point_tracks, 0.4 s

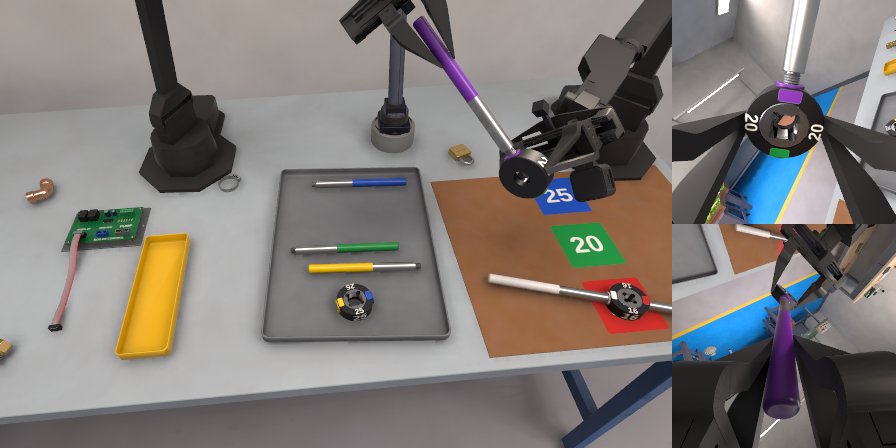R 125 -200 514, 57 82 1, 79 -54 -29, 16. L 240 -61 546, -65 57 -50, -52 15 84, 59. Camera 647, -2 -66 -75
0: (383.3, -31.1, 0.513)
1: (428.6, 62.8, 0.520)
2: (454.5, 42.9, 0.509)
10: (564.1, 129.7, 0.606)
11: (500.4, 181.1, 0.579)
12: (557.3, 165.8, 0.512)

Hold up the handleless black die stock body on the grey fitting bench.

0: (380.2, -30.5, 0.505)
1: (430.8, 63.2, 0.528)
2: (444.9, 51.6, 0.506)
10: (564.6, 129.9, 0.606)
11: (504.2, 180.6, 0.575)
12: (553.9, 167.1, 0.516)
